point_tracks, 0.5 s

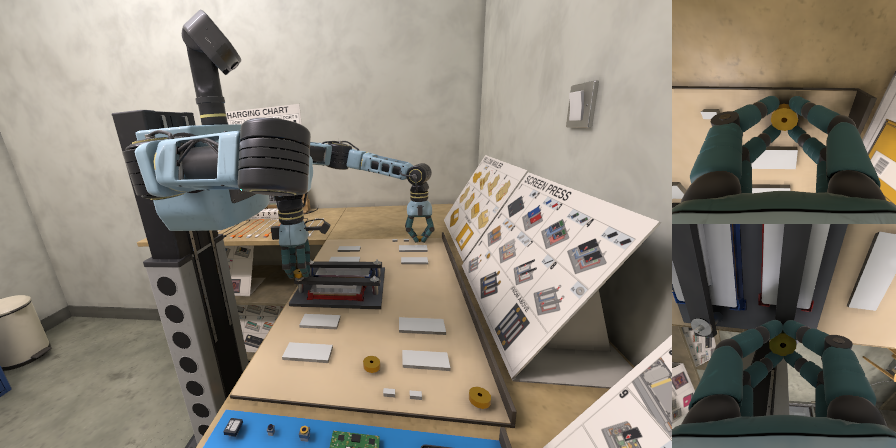R -94 121 776, 9 95 29, -6 29 -95, 0, tips 19 -9 130, 19 7 130, -19 7 129, -19 -9 130. L 294 45 1083, 8 95 29, 98 -2 -21, 9, tips 19 13 131, 19 -13 131, -19 -11 132, -19 12 131. Base. Camera 410, -9 -95 -29
0: (291.6, 225.7, 0.741)
1: (298.5, 269.1, 0.786)
2: (297.1, 272.6, 0.766)
3: (0.019, -0.009, 0.130)
4: (0.019, 0.007, 0.130)
5: (-0.019, 0.007, 0.129)
6: (-0.019, -0.009, 0.130)
10: (418.3, 202.7, 1.048)
11: (422.8, 235.7, 1.080)
12: (414.2, 235.8, 1.086)
13: (0.019, 0.013, 0.131)
14: (0.019, -0.013, 0.131)
15: (-0.019, -0.011, 0.132)
16: (-0.019, 0.012, 0.131)
base: (0.000, 0.000, 0.000)

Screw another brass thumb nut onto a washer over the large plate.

0: (291.7, 225.4, 0.741)
1: (298.6, 268.9, 0.785)
2: (297.2, 272.4, 0.766)
3: (0.019, -0.004, 0.128)
4: (0.019, -0.002, 0.126)
5: (-0.019, -0.001, 0.126)
6: (-0.019, 0.002, 0.126)
10: (418.0, 199.9, 1.044)
11: (421.1, 233.1, 1.077)
12: (415.2, 233.2, 1.081)
13: (0.019, 0.004, 0.127)
14: (0.019, 0.001, 0.125)
15: (-0.019, 0.003, 0.125)
16: (-0.019, -0.001, 0.126)
